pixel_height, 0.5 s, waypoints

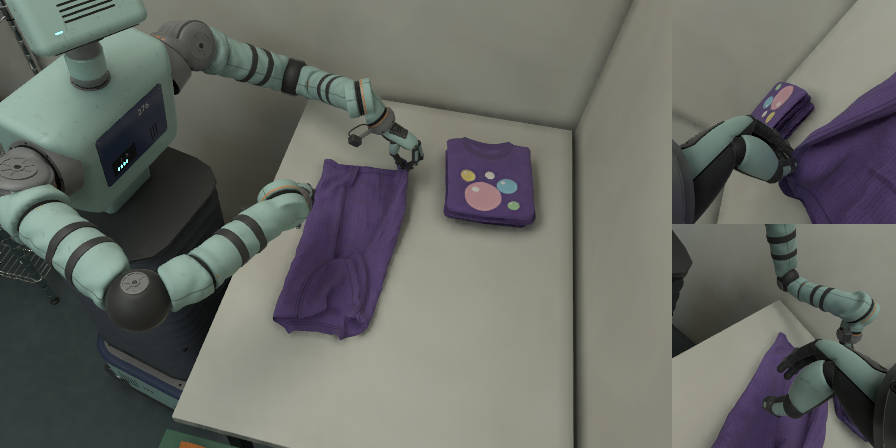R -70 922 748, 3 99 10, 28 -10 95, 35, tips 12 15 104, 18 63 105, 3 63 105. L 162 954 921, 11 99 -2, -97 11 23, 1, tips 14 -34 103, 18 -47 105, 3 -49 104. Base. Camera 1018, 0 79 62, 100 0 0

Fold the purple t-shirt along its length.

R300213097500500500501t500500500i500500500m500500500 L391166053497515493499t500492497i500507498m500502499 B500500500
